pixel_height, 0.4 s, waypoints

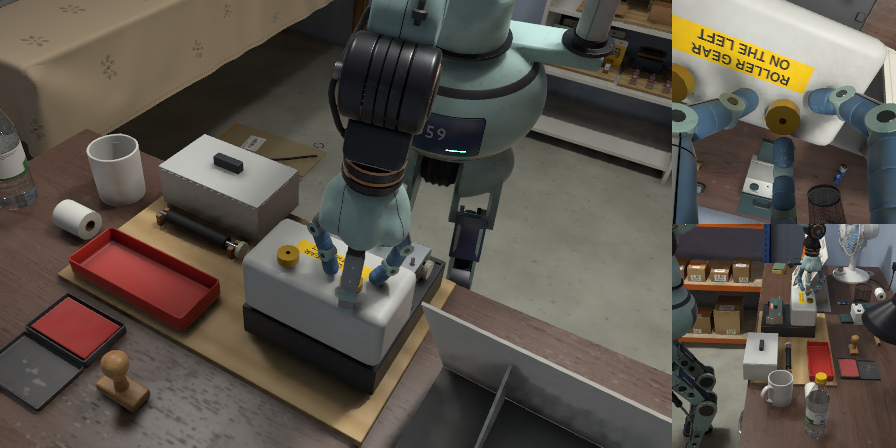R 42 485 470, -6 100 6, 75 8 -65, 43, tips 0 -30 147, 25 14 147, -25 14 146. Base. Camera 648, 3 65 76, 100 -5 0

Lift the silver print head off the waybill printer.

R352273172500500500501t500500500i501501500m498501500 B500500500
